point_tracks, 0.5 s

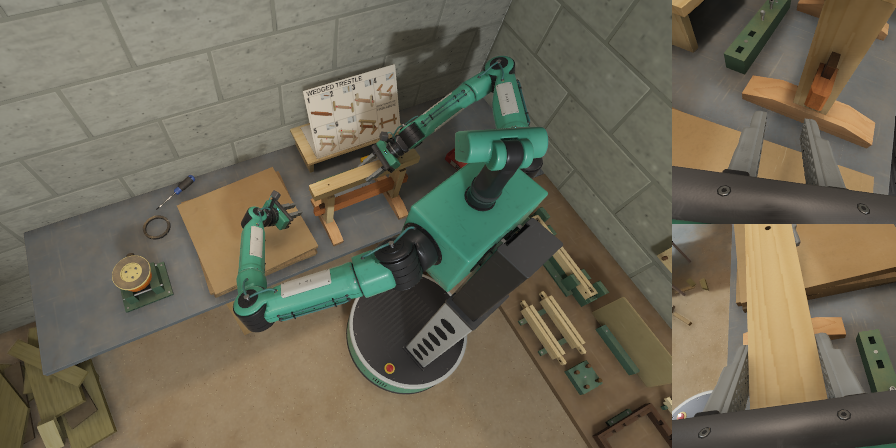R 107 -188 1540, -75 57 34, -43 -81 41, 52. L -151 -54 1578, 60 -20 78, 64 70 -32, 30. Base. Camera 1527, 5 -47 -88
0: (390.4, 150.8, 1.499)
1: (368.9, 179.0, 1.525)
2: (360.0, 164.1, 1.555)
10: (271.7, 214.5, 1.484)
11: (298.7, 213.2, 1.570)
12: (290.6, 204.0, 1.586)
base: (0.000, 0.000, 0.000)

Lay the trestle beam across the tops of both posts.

0: (389.8, 153.7, 1.514)
1: (367.9, 180.5, 1.542)
2: (360.3, 167.8, 1.568)
